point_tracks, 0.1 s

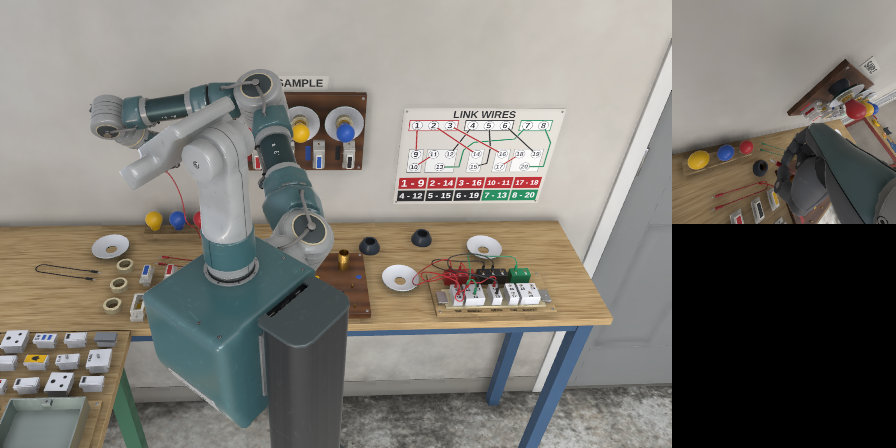R -406 -120 1404, -1 78 63, 71 -43 55, 0, tips 18 39 107, 19 53 108, 7 45 63, -10 43 56, -22 42 51. Base. Camera 1916, 3 -78 -63
0: (155.2, 128.2, 1.328)
1: (160.6, 174.1, 1.398)
2: (168.0, 170.8, 1.409)
3: (0.018, 0.039, 0.107)
4: (0.019, 0.053, 0.108)
5: (0.007, 0.045, 0.063)
6: (-0.010, 0.043, 0.056)
7: (-0.022, 0.042, 0.051)
base: (0.000, 0.000, 0.000)

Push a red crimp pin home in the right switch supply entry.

0: (151.9, 120.3, 1.278)
1: (156.0, 166.9, 1.352)
2: (164.7, 165.0, 1.359)
3: (0.023, 0.065, 0.085)
4: (0.026, 0.027, 0.086)
5: (0.007, 0.045, 0.062)
6: (-0.010, 0.043, 0.055)
7: (-0.021, 0.042, 0.051)
